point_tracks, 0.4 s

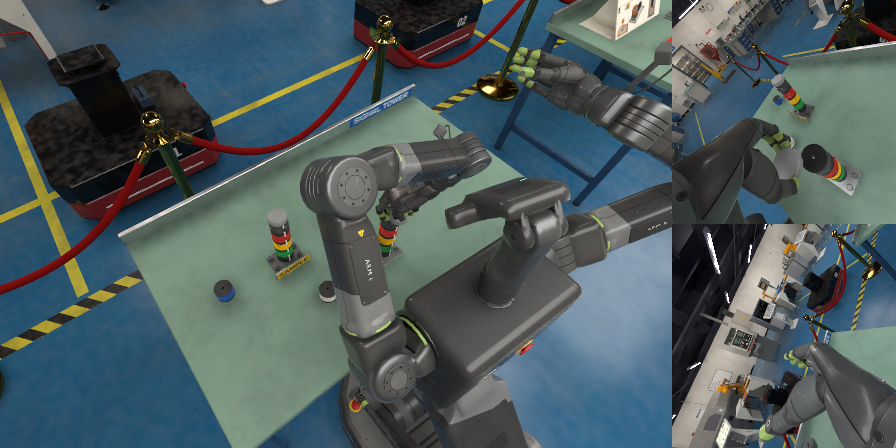R 356 -305 703, -93 -34 13, 33 -60 73, 96, tips 15 -12 123, 21 106 124, 4 106 125, -13 107 122, -28 104 102. L 149 -27 887, -1 56 83, 99 -10 8, 42, tips 15 -17 124, 24 -73 125, 7 -75 125, -10 -43 56, -22 -42 51. Base. Camera 970, 1 -56 -83
0: (587.8, 80.3, 0.687)
1: (524.5, 71.2, 0.660)
2: (521.7, 53.7, 0.745)
3: (0.015, -0.012, 0.123)
4: (0.021, 0.106, 0.124)
5: (0.004, 0.106, 0.125)
6: (-0.013, 0.107, 0.122)
7: (-0.028, 0.104, 0.102)
10: (405.9, 178.7, 0.787)
11: (410.1, 210.5, 0.889)
12: (384.6, 213.1, 0.884)
13: (0.015, -0.017, 0.124)
14: (0.024, -0.073, 0.125)
15: (0.007, -0.075, 0.125)
16: (-0.010, -0.043, 0.056)
17: (-0.022, -0.042, 0.051)
base: (0.000, 0.000, 0.000)

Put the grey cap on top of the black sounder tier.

0: (587.8, 80.2, 0.686)
1: (524.4, 71.2, 0.660)
2: (521.6, 53.7, 0.745)
10: (404.6, 178.1, 0.790)
11: (405.9, 210.1, 0.891)
12: (386.6, 212.1, 0.888)
13: (0.017, -0.043, 0.118)
14: (0.023, -0.061, 0.122)
15: (0.007, -0.064, 0.122)
17: (-0.021, -0.041, 0.051)
